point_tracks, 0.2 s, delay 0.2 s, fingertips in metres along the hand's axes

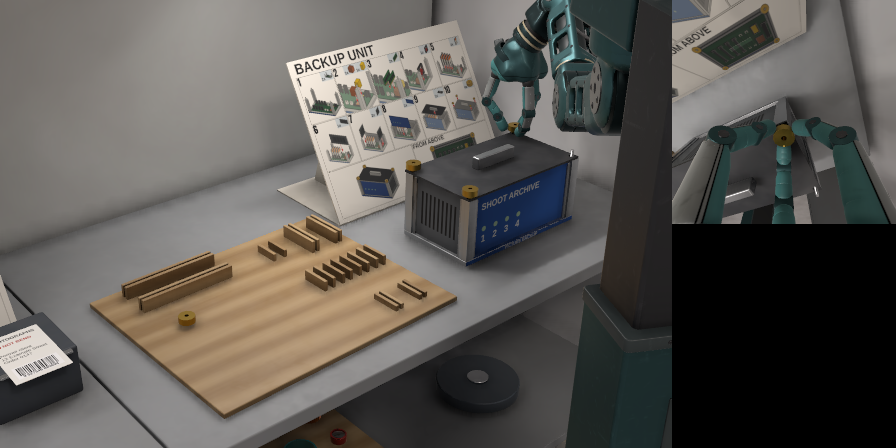R 326 -181 1797, 1 89 46, 96 11 -25, 24, tips 0 -20 152, 17 10 152, -18 10 152. Base. Camera 816, -1 -89 -46
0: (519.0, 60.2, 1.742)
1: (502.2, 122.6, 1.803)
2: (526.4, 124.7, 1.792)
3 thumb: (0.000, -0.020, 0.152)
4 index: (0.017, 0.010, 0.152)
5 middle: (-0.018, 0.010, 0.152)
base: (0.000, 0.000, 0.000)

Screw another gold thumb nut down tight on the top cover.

0: (519.3, 59.7, 1.742)
1: (508.4, 121.6, 1.805)
2: (519.8, 125.1, 1.789)
3 thumb: (0.000, -0.010, 0.147)
4 index: (0.004, 0.002, 0.145)
5 middle: (-0.004, 0.003, 0.145)
